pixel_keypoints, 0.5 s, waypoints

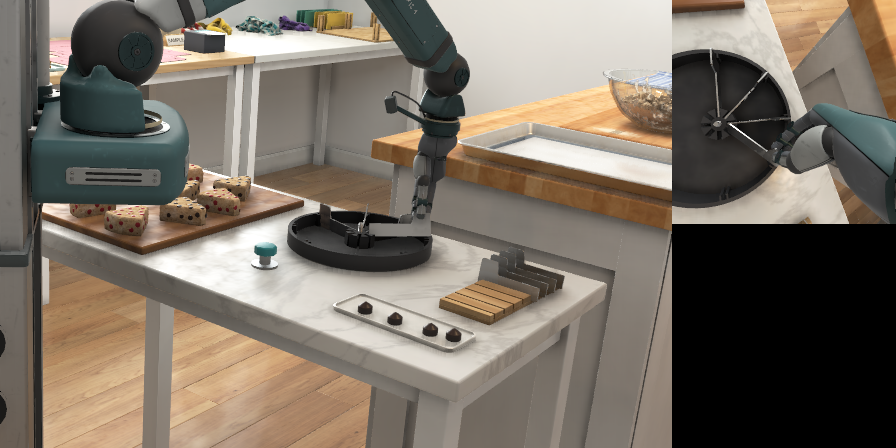R 143 -18 1675, -16 93 -33, 7 35 93, 0, tips 14 41 123, 23 54 125, 6 54 124. Base. Camera 534, 8 -95 -30

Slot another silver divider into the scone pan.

R589391501580485501580490501t500514494i499493497m499493496
